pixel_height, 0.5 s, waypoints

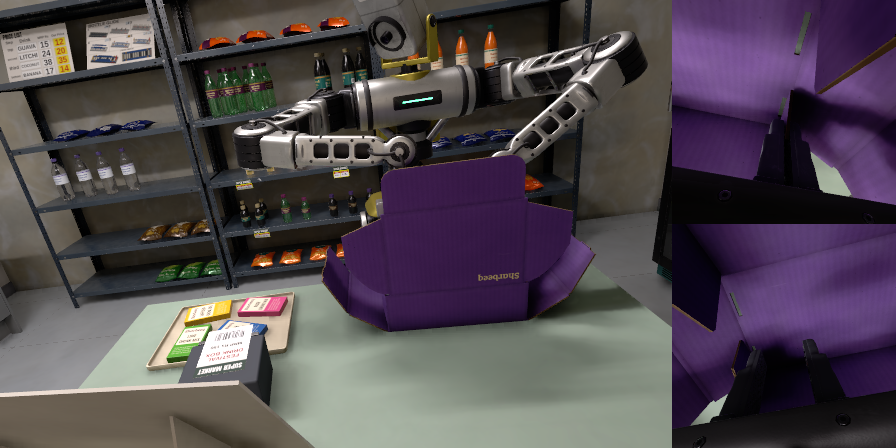R 95 360 706, -1 99 -17, 100 0 -6, 36. L 276 404 657, -3 90 -43, 100 0 -8, 3. Base. Camera 457, -5 35 93, 99 15 0

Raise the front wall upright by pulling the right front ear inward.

R384243108445500503500 L514280046502501500501 B500500500
